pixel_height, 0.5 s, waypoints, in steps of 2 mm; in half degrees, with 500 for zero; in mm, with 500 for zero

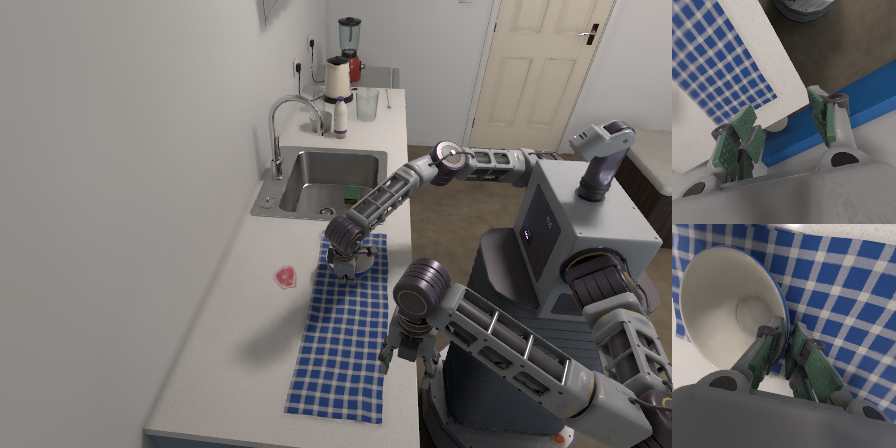R 30 874 822, 5 95 29, -14 30 -94, 15. L 138 722 436, 1 100 0, 93 -1 -37, 67. Camera 1844, 0 64 77, 100 0 0

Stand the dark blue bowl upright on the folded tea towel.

R346275485501500500530 L406365561
